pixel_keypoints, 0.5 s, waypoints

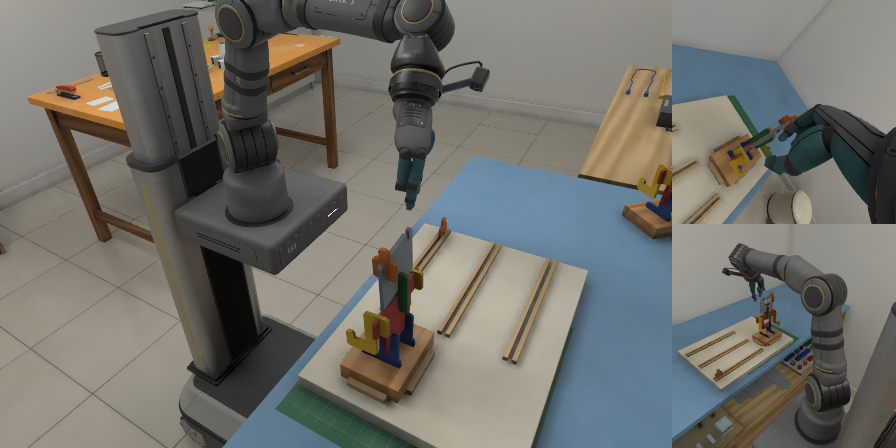R 98 -38 611, 2 85 52, -28 50 -82, 16, tips 13 19 105, 13 59 105, 6 36 62. Base. Camera 586, -5 -82 -56

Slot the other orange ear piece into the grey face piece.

R600323688587429672601446676t500500500i500500500m500500500 B500500500
